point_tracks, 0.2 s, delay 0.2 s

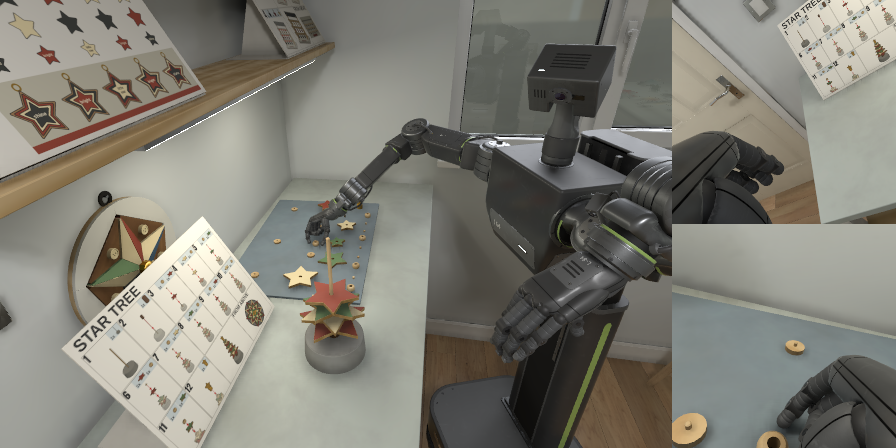R -65 57 1290, -14 99 3, -93 -14 34, 20, tips 13 16 104, 13 62 105, 6 36 62, -8 34 56, -18 33 50. L 240 132 472, 5 87 49, 99 -11 11, 81, tips 13 10 103, 18 -89 104, 3 -90 105, -11 -90 102, -24 -88 86. Base. Camera 704, -5 -87 -49
0: (320.2, 203.8, 1.287)
1: (320.7, 241.5, 1.284)
2: (309.3, 239.5, 1.297)
3: (0.013, 0.016, 0.104)
4: (0.013, 0.062, 0.105)
5: (0.006, 0.036, 0.062)
6: (-0.008, 0.034, 0.056)
7: (-0.018, 0.033, 0.050)
10: (560.8, 249.4, 0.413)
11: (576.4, 327.9, 0.478)
12: (497.2, 340.2, 0.467)
13: (0.013, 0.010, 0.103)
14: (0.018, -0.089, 0.104)
15: (0.003, -0.090, 0.105)
16: (-0.011, -0.090, 0.102)
17: (-0.024, -0.088, 0.086)
base: (0.000, 0.000, 0.000)

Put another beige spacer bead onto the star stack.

0: (320.1, 204.1, 1.287)
1: (319.6, 241.6, 1.284)
2: (310.1, 239.9, 1.296)
3: (0.013, 0.021, 0.104)
4: (0.013, 0.058, 0.105)
6: (-0.008, 0.033, 0.056)
10: (560.6, 249.7, 0.413)
11: (576.2, 328.0, 0.478)
12: (497.0, 340.3, 0.467)
